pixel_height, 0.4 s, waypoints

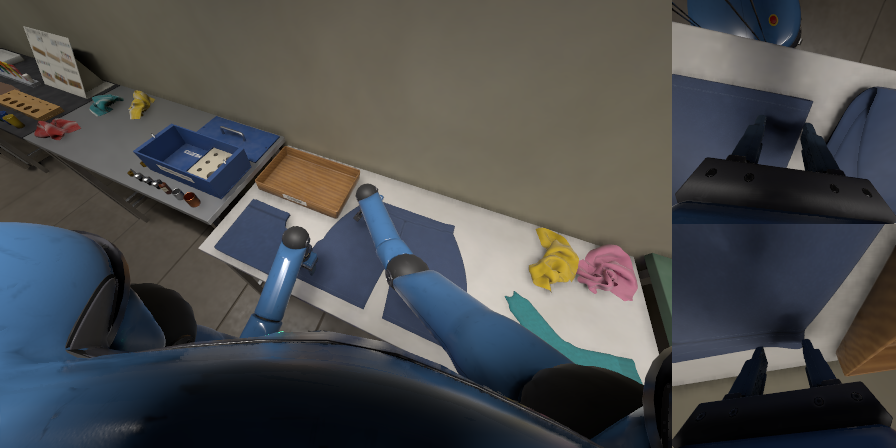R 158 774 603, 24 82 52, -91 0 42, 50. L -113 785 301, 0 100 0, -91 0 42, 50. Base. Head 10 58. Camera 824, 0 85 53, 100 0 0

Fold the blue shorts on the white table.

R370201026500500500500 L305268019500500500500 B500500500
